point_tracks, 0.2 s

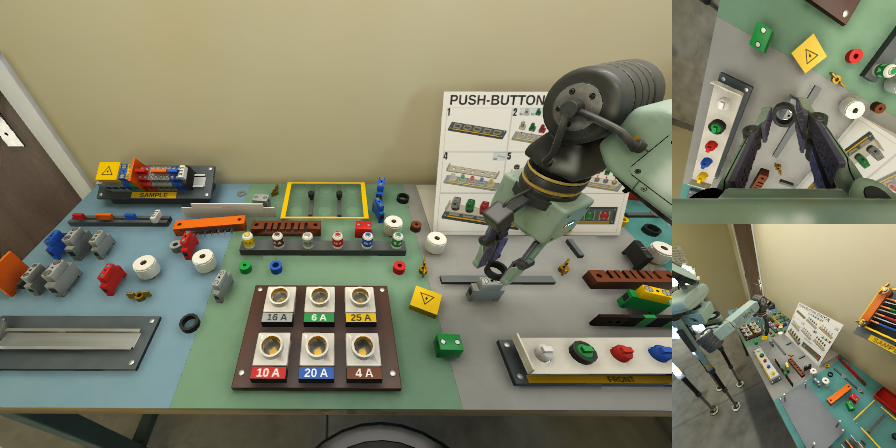R 250 61 454, -1 72 69, -44 -62 65, 30. Base. Camera 484, 0 -73 -69
0: (536.1, 202.2, 0.371)
1: (512.0, 274.9, 0.438)
2: (486.0, 251.8, 0.470)
base: (0.000, 0.000, 0.000)

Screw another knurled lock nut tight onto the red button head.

0: (597.4, 219.5, 0.348)
1: (561.4, 289.7, 0.419)
2: (533.0, 271.4, 0.442)
